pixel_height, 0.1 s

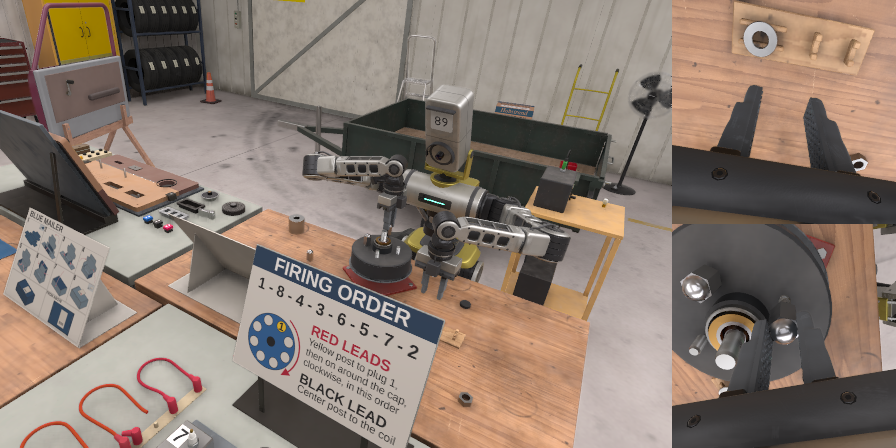R 217 676 1275, 0 100 -1, 60 1 80, 22. L 308 714 965, 0 100 0, 82 1 -57, 36. Base. Camera 865, 3 47 88, 100 -6 0

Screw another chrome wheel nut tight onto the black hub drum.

R388225182500498500479 L431290151 B500500500
